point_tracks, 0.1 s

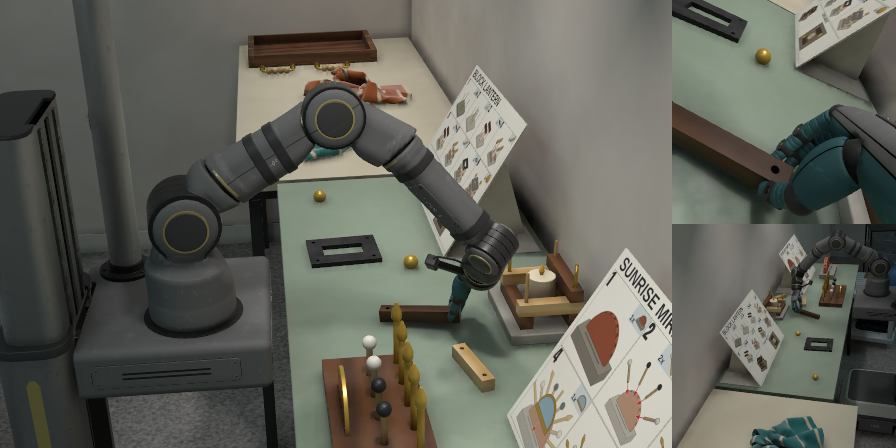R 198 146 1598, -27 84 47, 26 -41 88, 17, tips 12 24 104, 17 53 105, 4 54 104. Base. Camera 836, -3 -91 -42
0: (476.5, 250.7, 1.541)
1: (450.7, 314.7, 1.582)
2: (453.9, 304.0, 1.614)
3: (0.012, 0.024, 0.104)
4: (0.017, 0.053, 0.105)
5: (0.004, 0.054, 0.104)
base: (0.000, 0.000, 0.000)

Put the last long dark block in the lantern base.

0: (477.1, 236.8, 1.529)
1: (451.7, 299.4, 1.577)
2: (453.6, 293.2, 1.596)
3: (0.015, 0.044, 0.097)
4: (0.017, 0.039, 0.100)
5: (0.004, 0.048, 0.102)
